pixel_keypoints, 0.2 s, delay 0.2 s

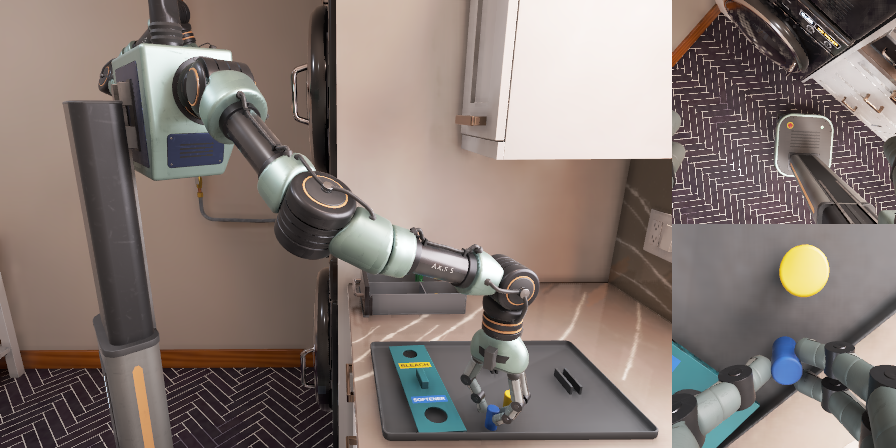R 266 314 702, 1 96 27, 76 17 -63, 13, tips 0 -16 145, 12 15 147, -12 14 147. L -385 -388 1248, 31 87 37, 60 12 -79, 126, tips 0 75 145, 12 -74 147, -12 -74 147. Base. Camera 536, -1 -96 -27

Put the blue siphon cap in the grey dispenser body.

R658651520644739513656747526t500510497i500496498m500492497 L355247500 B500500500
